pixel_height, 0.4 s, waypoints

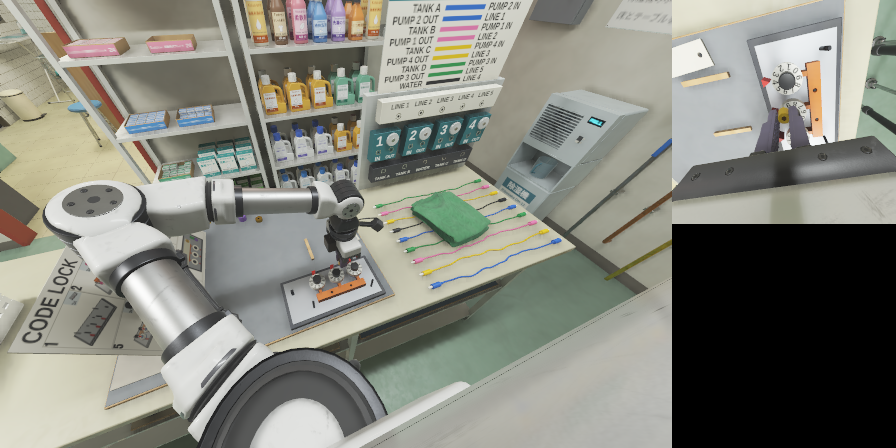R 16 528 354, -1 100 0, 39 1 -92, 15. Base. Camera 630, 0 73 68, 100 0 0

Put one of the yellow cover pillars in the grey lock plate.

R373272097500503500493 B500500500
